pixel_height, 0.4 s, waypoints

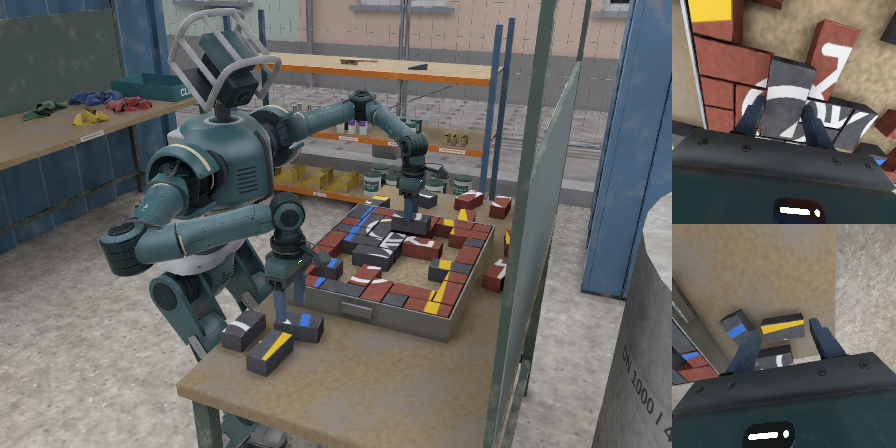R -95 641 1013, -1 100 0, -41 0 -91, 68. L 220 687 1590, 0 100 0, -41 0 -91, 52. Base. Camera 811, 0 41 91, 100 0 0

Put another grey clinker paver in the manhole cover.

R289305170 L409218105500501500489 B500500500
